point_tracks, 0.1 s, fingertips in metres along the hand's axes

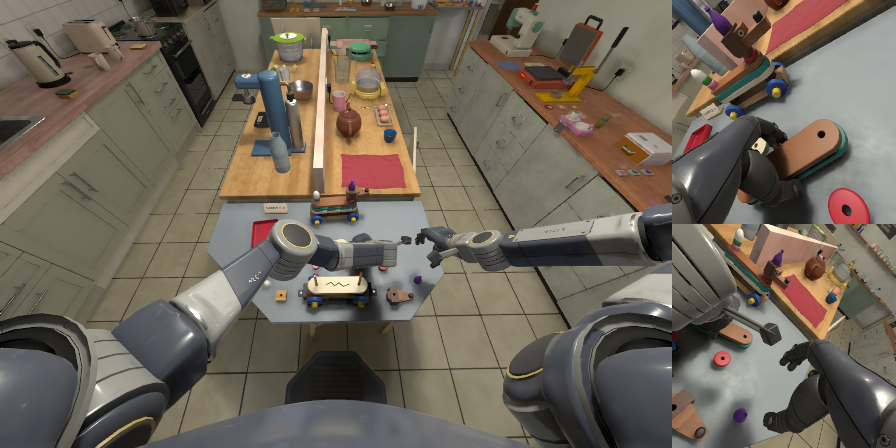R 285 90 703, 0 58 81, -23 -79 57, 70, tips 15 5 125, 24 89 126, 7 89 125, -10 40 66, -21 39 59. L 105 111 856, 0 58 82, 40 75 -53, 44, tips 15 -16 124, 24 -76 126, 7 -76 126, -10 -42 56, -22 -42 51. Base. Head 0 54. Camera 788, 0 -58 -82
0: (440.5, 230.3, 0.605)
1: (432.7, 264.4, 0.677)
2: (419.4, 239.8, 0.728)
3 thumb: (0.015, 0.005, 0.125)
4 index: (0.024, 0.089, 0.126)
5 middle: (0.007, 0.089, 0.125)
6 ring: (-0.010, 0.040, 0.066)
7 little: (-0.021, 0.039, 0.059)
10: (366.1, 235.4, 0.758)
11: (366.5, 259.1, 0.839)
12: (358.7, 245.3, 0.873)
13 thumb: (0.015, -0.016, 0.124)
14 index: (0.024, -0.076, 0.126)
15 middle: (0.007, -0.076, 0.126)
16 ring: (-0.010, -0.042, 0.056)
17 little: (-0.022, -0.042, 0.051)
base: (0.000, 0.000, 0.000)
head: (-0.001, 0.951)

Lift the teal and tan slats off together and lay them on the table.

0: (440.4, 230.3, 0.606)
1: (432.7, 264.5, 0.677)
2: (419.4, 239.7, 0.729)
10: (365.9, 237.1, 0.765)
11: (365.4, 258.8, 0.850)
12: (359.4, 248.3, 0.876)
13 thumb: (0.018, -0.046, 0.117)
14 index: (0.023, -0.060, 0.123)
15 middle: (0.006, -0.060, 0.121)
16 ring: (-0.011, -0.043, 0.055)
17 little: (-0.021, -0.041, 0.052)
head: (-0.002, 0.949)
